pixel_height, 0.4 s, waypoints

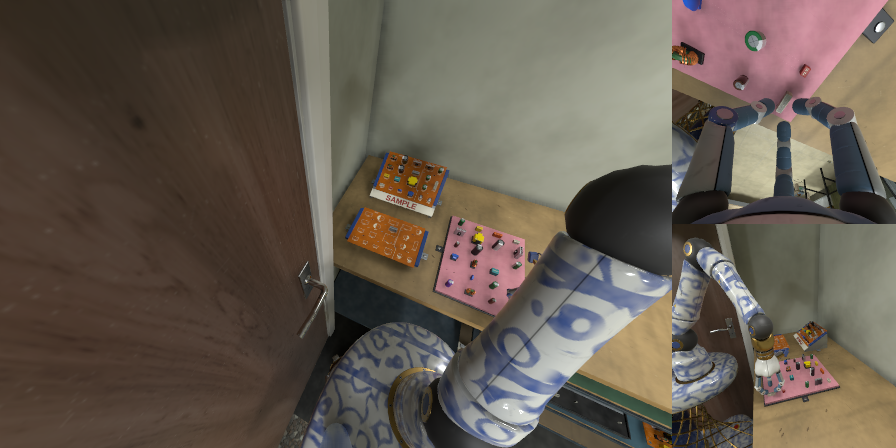R 500 637 189, -1 100 0, 90 1 -43, 25, tips 0 -21 147, 17 10 147, -18 10 147. Base. Camera 678, 0 81 59, 100 0 0

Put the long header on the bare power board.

R517309016500500500499t500500500i500500500m501500500 B500500500
